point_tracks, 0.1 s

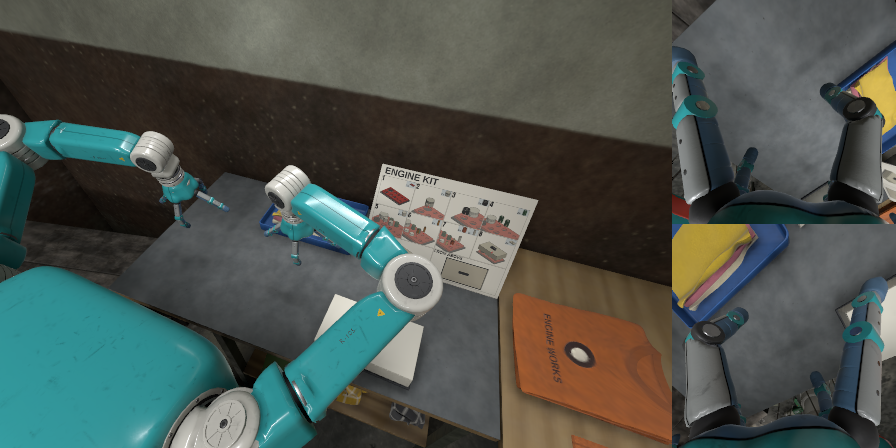R -82 45 773, 5 53 84, -19 84 -52, 99, tips 0 -56 123, 91 0 113, 0 57 123, -96 0 108. L -393 -47 851, 5 52 85, 19 -84 50, 100, tips 0 57 124, 97 0 108, 0 -56 123, -97 0 108. Base. Camera 782, 3 -69 -72
0: (295.3, 214.2, 0.672)
1: (308.5, 221.0, 0.804)
2: (296.9, 261.6, 0.743)
3: (0.000, -0.056, 0.123)
4: (0.091, 0.000, 0.113)
5: (0.000, 0.057, 0.123)
6: (-0.096, 0.000, 0.108)
10: (173.3, 178.9, 0.749)
11: (203.6, 189.5, 0.882)
12: (185.7, 224.5, 0.821)
13: (0.000, 0.057, 0.124)
14: (0.097, 0.000, 0.108)
15: (0.000, -0.056, 0.123)
16: (-0.097, 0.000, 0.108)
base: (0.000, 0.000, 0.000)

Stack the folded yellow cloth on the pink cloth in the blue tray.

0: (294.8, 214.8, 0.669)
1: (308.1, 221.8, 0.801)
2: (296.4, 262.5, 0.739)
4: (0.095, 0.000, 0.110)
6: (-0.097, 0.000, 0.108)
10: (171.2, 178.9, 0.747)
11: (201.6, 189.8, 0.880)
12: (183.5, 224.7, 0.819)
15: (0.000, -0.056, 0.124)
16: (-0.096, 0.000, 0.108)
